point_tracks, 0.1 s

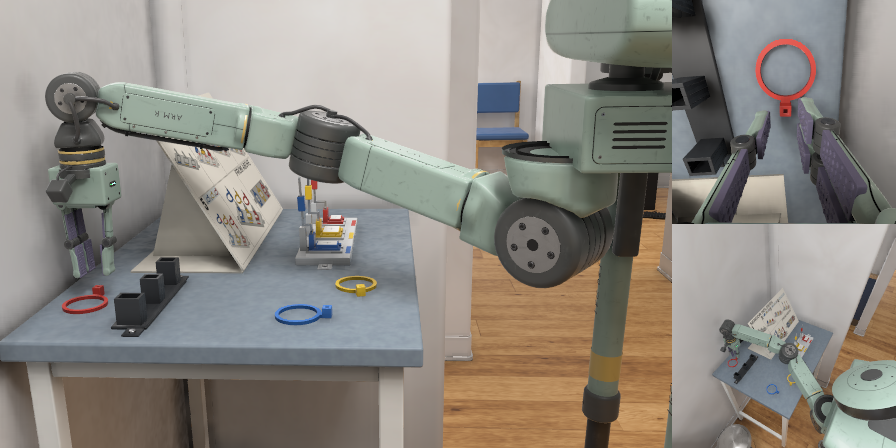R -362 57 1028, 3 96 26, -99 -1 16, 26. Base. Camera 369, -2 -97 -26
0: (84.6, 182.9, 0.996)
1: (108.9, 261.4, 1.024)
2: (80.4, 260.8, 1.032)
base: (0.000, 0.000, 0.000)

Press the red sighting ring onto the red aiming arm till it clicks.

0: (85.3, 195.7, 1.002)
1: (109.1, 273.5, 1.030)
2: (80.6, 272.7, 1.037)
